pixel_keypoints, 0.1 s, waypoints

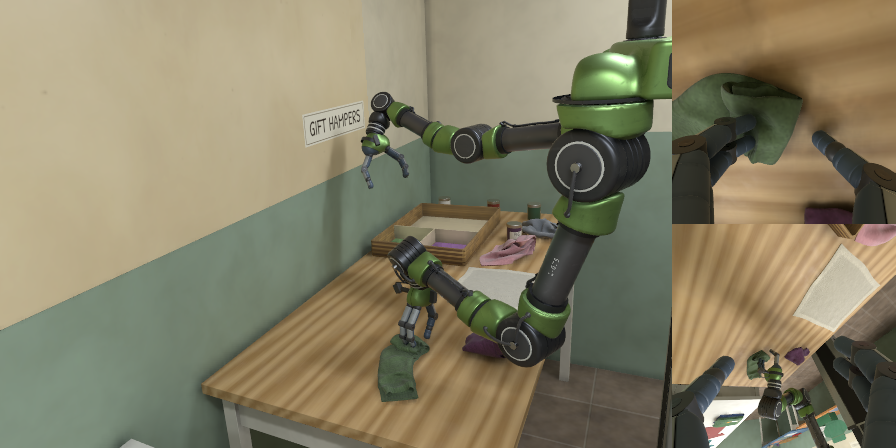R 163 -145 1678, 33 94 -13, 95 -32 7, 100, tips 0 -59 146, 12 57 147, -12 58 147. L 213 290 1373, -5 98 17, 72 -9 69, 56, tips 0 37 145, 12 -36 147, -12 -36 147. Base. Camera 1500, -8 -95 -29

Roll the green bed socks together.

R538378500532440500569420500t500500500i500500500m500500500 L585600500589662498573671502t500496500i500504500m500504500 B499500500
